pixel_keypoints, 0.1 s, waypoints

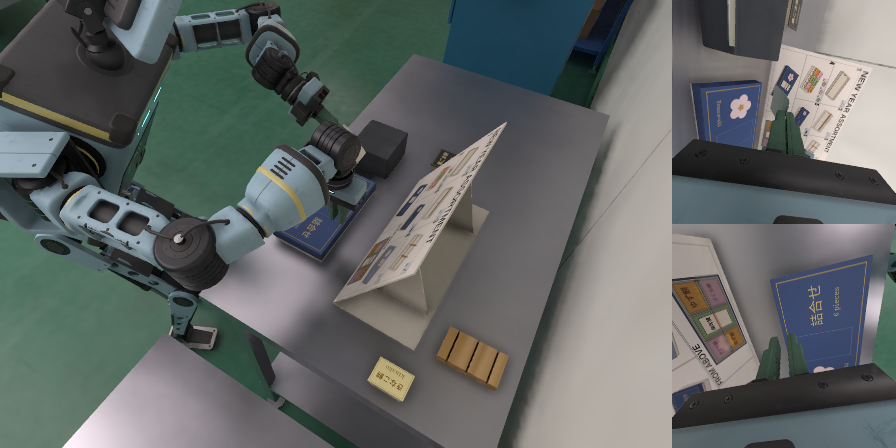R 4 -18 932, 2 59 81, -86 -41 32, 12. L 7 -218 995, 74 66 13, 41 -30 -86, 0. Base. Camera 1677, 0 -60 -80

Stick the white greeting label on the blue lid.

R500431500 L450341446492394451489397445 B500500500
